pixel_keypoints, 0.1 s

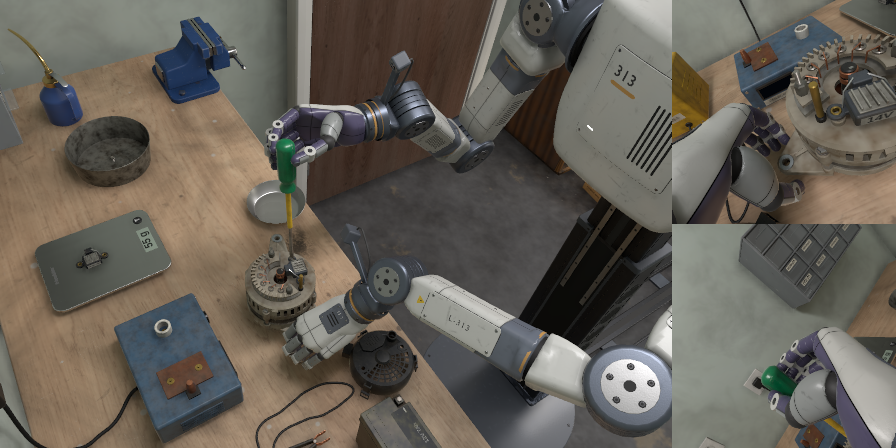R -67 -97 794, -46 68 -57, -89 -40 23, 19, tips 16 32 123, 21 67 125, 5 66 125, -12 65 123, -28 64 109. L -44 189 963, -20 42 88, 86 -36 37, 44, tips 15 -17 124, 21 -76 125, 4 -76 125, -12 -76 122, -28 -79 109. Base. Camera 914, 6 -64 -77

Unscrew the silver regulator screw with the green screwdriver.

R491327503459404506445394501t502525490i499486496m500491497r500497499 L486634500488652499458674501t500500500m500499500r500500500l500500500 B500500500
